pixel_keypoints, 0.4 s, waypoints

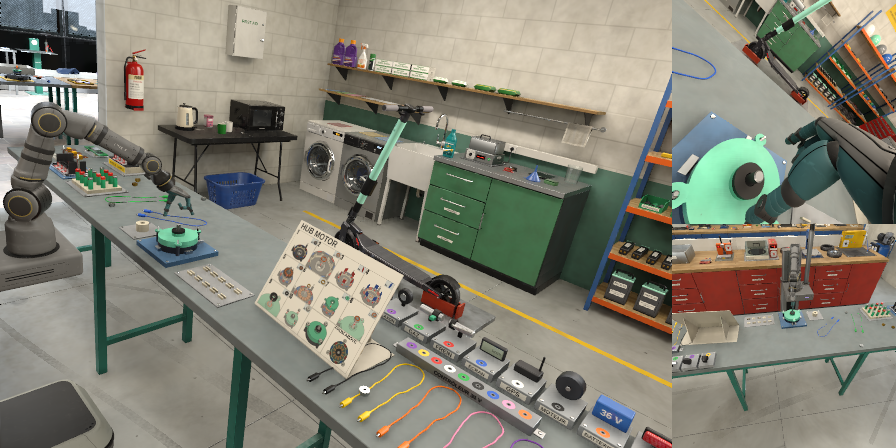R -567 -39 1699, -15 93 34, 84 -7 55, 59, tips 13 -10 103, 13 86 105, 5 37 63. Base. Camera 773, 15 -93 -34

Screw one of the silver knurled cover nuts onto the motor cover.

R339430514330477517345476511t500518489i500487491m500500500 B500500500
